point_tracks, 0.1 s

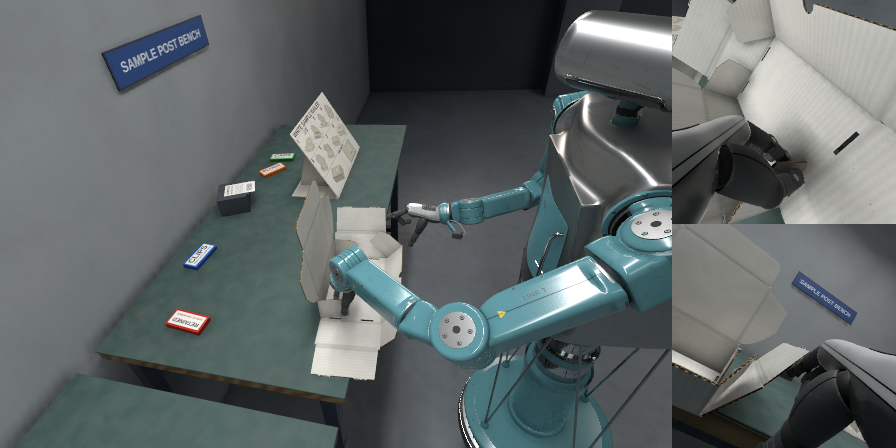R 190 21 1162, -60 62 51, -75 -66 -8, 71, tips 15 -12 123, 15 105 124, 6 44 75. L 11 228 975, -19 90 39, -3 39 -92, 18, tips 26 -48 120, 22 -61 124, 2 -102 126. Base. Camera 1604, -10 -79 -61
0: (424.5, 204.8, 1.100)
1: (407.4, 239.3, 1.166)
2: (385.7, 219.9, 1.158)
3: (0.015, -0.012, 0.123)
4: (0.015, 0.105, 0.124)
5: (0.006, 0.044, 0.075)
10: (348.4, 271.3, 0.929)
11: (338.9, 315.3, 0.958)
12: (339.3, 306.5, 0.993)
13: (0.026, -0.048, 0.120)
14: (0.022, -0.061, 0.124)
15: (0.002, -0.102, 0.126)
base: (0.000, 0.000, 0.000)

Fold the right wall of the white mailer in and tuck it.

0: (419.8, 204.5, 1.068)
1: (406.7, 242.7, 1.127)
2: (382.1, 224.3, 1.127)
3: (0.016, -0.012, 0.123)
4: (0.016, 0.108, 0.123)
10: (348.4, 275.9, 0.938)
11: (340.0, 318.8, 0.968)
12: (340.2, 313.8, 0.990)
13: (0.027, -0.071, 0.106)
14: (0.020, -0.043, 0.116)
15: (0.005, -0.105, 0.126)
